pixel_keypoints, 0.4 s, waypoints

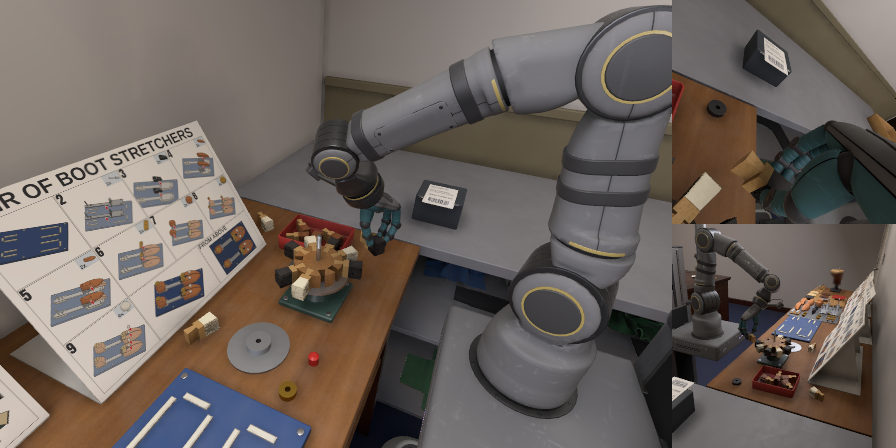R 73 27 641, -6 84 53, 85 -24 47, 13, tips 13 26 104, 20 51 105, 6 52 105. Base. Camera 486, 6 -85 -53

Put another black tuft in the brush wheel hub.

R506455385495555401508552386t501514495i499493498m499491497 B500500500
